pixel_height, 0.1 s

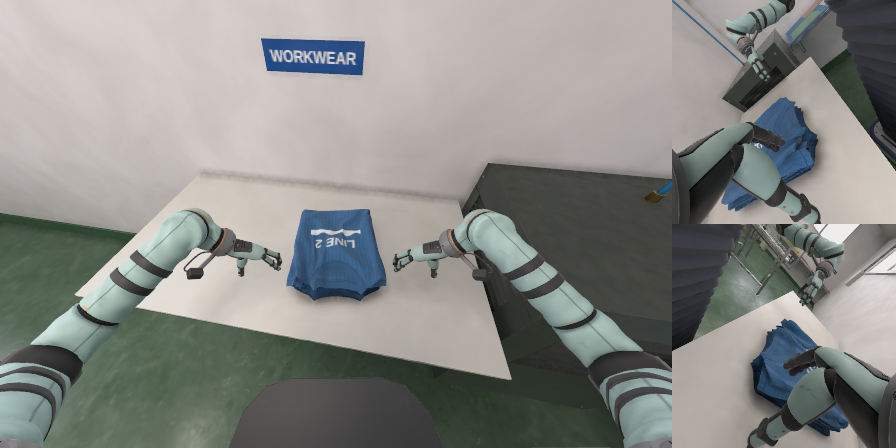R 208 514 314, 0 100 1, -97 0 24, 81, tips 13 -8 104, 18 87 105, 3 87 105. L -200 513 317, 1 100 1, -97 1 -23, 81, tips 12 8 104, 18 -86 105, 3 -87 106. Base. Head 0 45. Camera 687, 0 73 69, 100 0 0

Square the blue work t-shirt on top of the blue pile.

R416272178499506500500t500498500i500503500m500502500 L257271178500494500500t500502500i500496499m500498500 B500500500 E500499
